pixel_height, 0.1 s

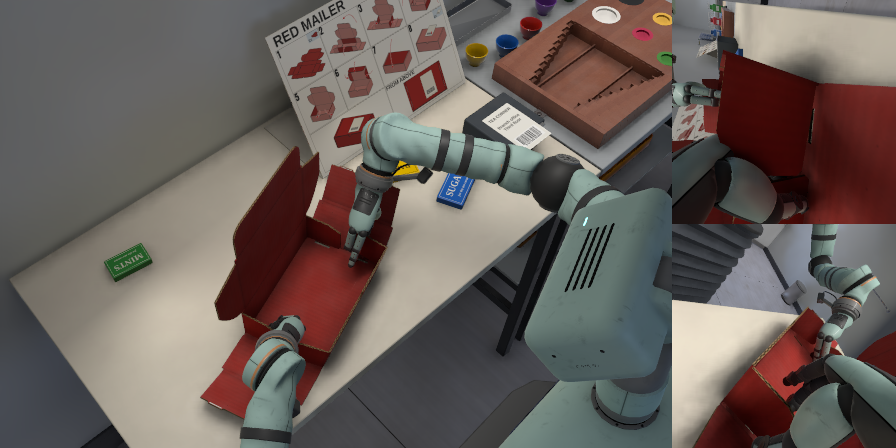R 30 1061 752, -8 100 4, -45 0 -89, 43, tips 13 14 105, 17 87 105, 4 52 105. L -123 1100 582, -50 79 35, -60 -3 -80, 0, tips 15 -29 105, 17 -39 104, 3 -38 103. Base. Camera 1116, -1 80 60, 100 1 0

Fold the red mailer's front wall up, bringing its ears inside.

R359242050500500500495t500503500i500500500m500495500 L270340005502500504500t502474488i499514492m501504498 B500500500
